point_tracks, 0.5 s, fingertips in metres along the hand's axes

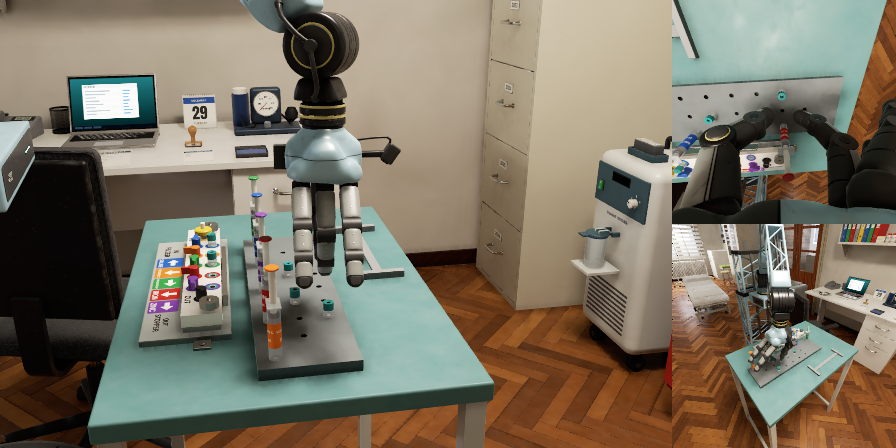R -16 41 934, 0 96 28, 7 28 -96, 23, tips 0 -24 176, 30 124 157, 0 22 178, -30 124 157. Camera 466, -1 -94 -34
0: (322.2, 166.7, 0.901)
1: (322.2, 247.8, 0.955)
2: (324.0, 257.9, 0.914)
3 thumb: (0.000, -0.024, 0.176)
4 index: (0.030, 0.124, 0.157)
5 middle: (0.000, 0.022, 0.178)
6 ring: (-0.030, 0.124, 0.157)

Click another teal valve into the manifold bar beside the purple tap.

0: (323.2, 198.7, 0.915)
1: (324.3, 277.1, 0.968)
2: (326.1, 288.0, 0.928)
4 index: (0.030, 0.124, 0.158)
